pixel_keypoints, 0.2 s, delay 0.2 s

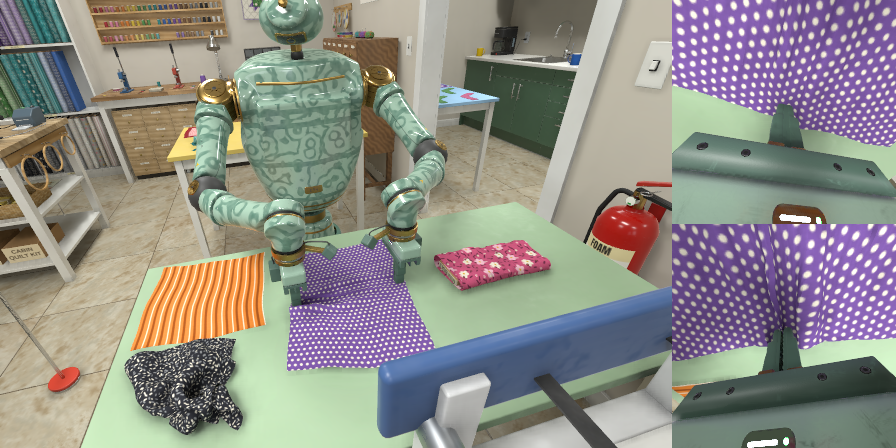R -90 173 745, 5 86 51, 24 49 -84, 2. L 151 128 796, 6 86 51, -24 -48 84, 0. Base. Camera 1338, -5 -86 -51

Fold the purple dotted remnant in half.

R453551502459608506460621498 L565512483560571488564582480 B500500500
